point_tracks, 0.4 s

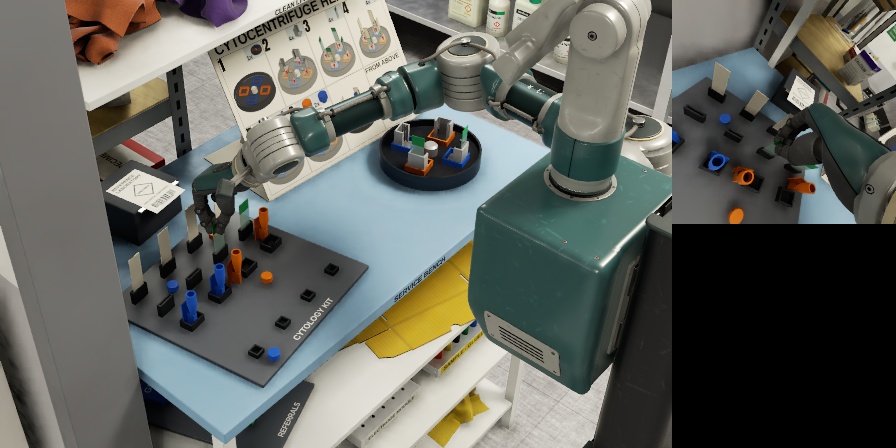R -195 2 1609, -5 76 64, -85 -37 38, 0, tips 15 41 125, 23 54 126, 7 53 126, -10 40 61, -21 40 55. Base. Camera 1113, 0 -77 -64
0: (213.6, 166.0, 1.531)
1: (220.9, 226.8, 1.605)
2: (211.1, 222.3, 1.612)
3: (0.015, 0.041, 0.125)
4: (0.023, 0.054, 0.126)
5: (0.007, 0.053, 0.126)
6: (-0.010, 0.040, 0.061)
7: (-0.021, 0.040, 0.055)
base: (0.000, 0.000, 0.000)

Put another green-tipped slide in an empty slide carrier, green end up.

0: (221.5, 125.3, 1.503)
1: (227.6, 189.9, 1.574)
2: (217.6, 185.5, 1.582)
3: (0.015, 0.049, 0.122)
4: (0.023, 0.052, 0.125)
5: (0.006, 0.048, 0.124)
6: (-0.010, 0.041, 0.059)
7: (-0.021, 0.040, 0.054)
